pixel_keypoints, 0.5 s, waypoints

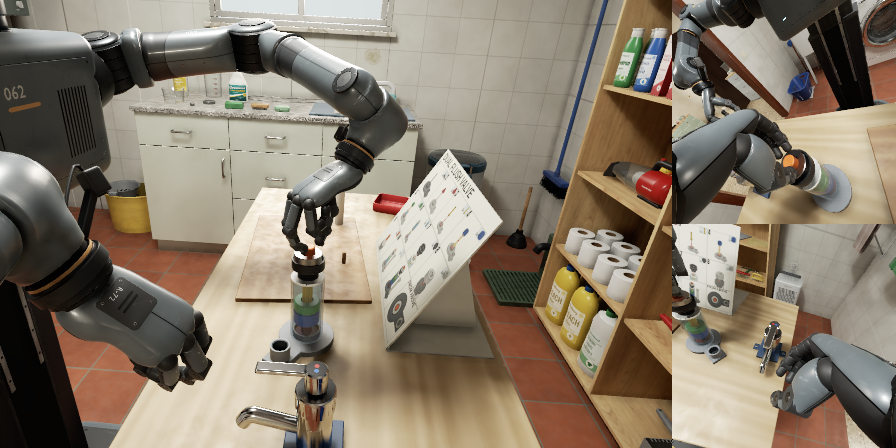R -180 141 459, -17 67 72, 95 32 -7, 22, tips 17 28 124, 25 66 125, 6 66 125, -13 40 67. L -43 26 696, -8 92 39, 81 -17 56, 21, tips 16 -28 123, 25 -67 125, 6 -66 124, -14 -42 56. Base. Camera 520, 5 -91 -42

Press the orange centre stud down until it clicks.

R318602500313683500352705500t500500500i500501500m500500500r500500500 L475406491482510490464516498t501496500i500506500m500505500r500502510 B500500500
